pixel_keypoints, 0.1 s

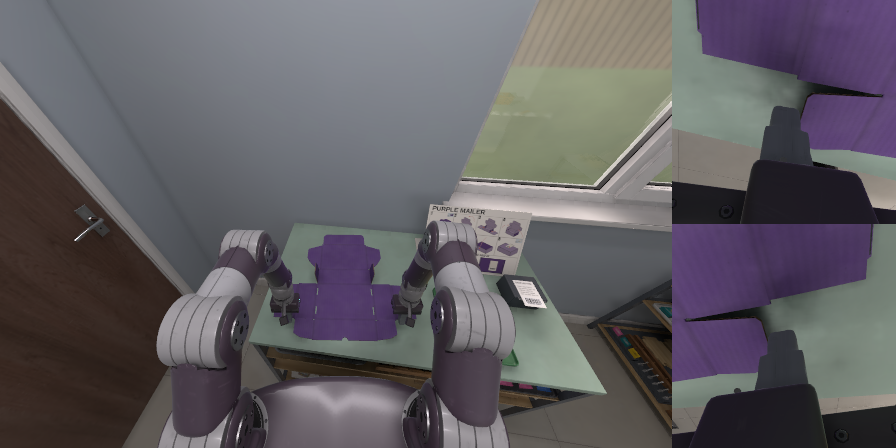R 244 357 834, -1 80 59, 100 2 -1, 0. L -175 352 838, 0 80 60, 100 0 -1, 0. Base. Camera 883, 0 -73 -69

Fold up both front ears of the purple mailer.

R570623510560651508569651507 L447621512454649508449649508 B500500500
